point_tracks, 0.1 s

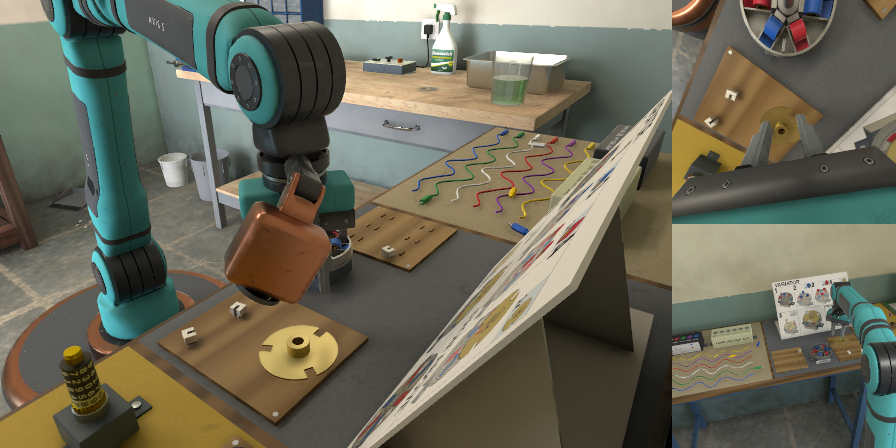R -37 65 537, 3 89 46, 98 -11 16, 35. Camera 371, -3 -89 -45
0: (294.3, 181.2, 0.483)
1: (276.7, 285.5, 0.533)
2: (326.2, 278.9, 0.542)

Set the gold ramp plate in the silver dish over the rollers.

0: (287.8, 218.6, 0.463)
1: (270.2, 322.9, 0.514)
2: (322.0, 317.1, 0.520)
